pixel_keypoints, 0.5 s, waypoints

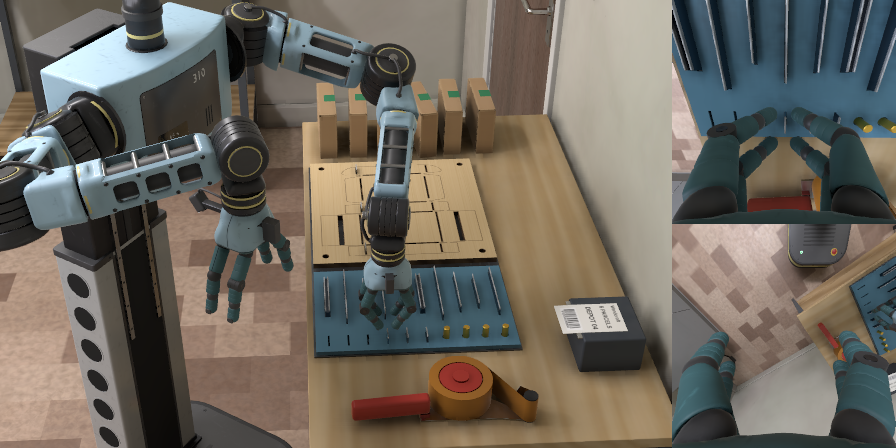R -120 83 1433, 1 82 57, 53 -49 69, 112, tips 19 -66 131, 19 66 131, -19 66 131, -19 -66 131. L 92 167 1847, 1 81 58, 100 -3 2, 14, tips 19 15 131, 19 -15 131, -19 -15 131, -19 15 131. Base. Camera 2056, -2 -82 -57

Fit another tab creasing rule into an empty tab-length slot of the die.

R409482500 L552581491560659490543660491t500501500i500500500m500501500r500500500 B500500500
